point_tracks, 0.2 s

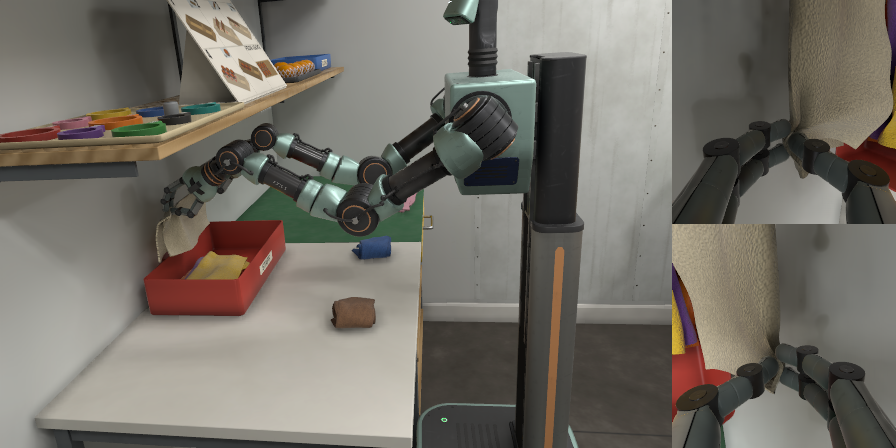R -384 -110 1549, -81 55 20, -59 -79 -19, 0, tips 0 -13 144, 12 1 146, -12 2 146. L -412 -43 1362, -77 47 43, 59 79 18, 0, tips 0 12 144, 12 -2 147, -12 -2 145. Base. Camera 630, -7 -94 -32
0: (232.2, 159.7, 1.526)
1: (201.7, 187.0, 1.551)
2: (197.3, 181.3, 1.548)
3: (0.000, -0.013, 0.144)
4: (0.012, 0.001, 0.146)
5: (-0.012, 0.002, 0.146)
10: (201.6, 181.2, 1.311)
11: (172.2, 208.8, 1.364)
12: (167.0, 202.4, 1.361)
13: (0.000, 0.012, 0.144)
14: (0.012, -0.002, 0.147)
15: (-0.012, -0.002, 0.145)
base: (0.000, 0.000, 0.000)

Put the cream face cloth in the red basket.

0: (231.9, 160.0, 1.526)
1: (201.4, 187.2, 1.551)
2: (197.0, 181.6, 1.547)
3: (0.000, 0.009, 0.133)
4: (0.012, -0.018, 0.135)
5: (-0.012, -0.017, 0.136)
10: (201.2, 181.6, 1.310)
11: (171.8, 209.2, 1.364)
12: (166.6, 202.8, 1.360)
13: (0.000, -0.010, 0.132)
14: (0.012, 0.019, 0.135)
15: (-0.012, 0.016, 0.136)
base: (0.008, 0.015, 0.001)
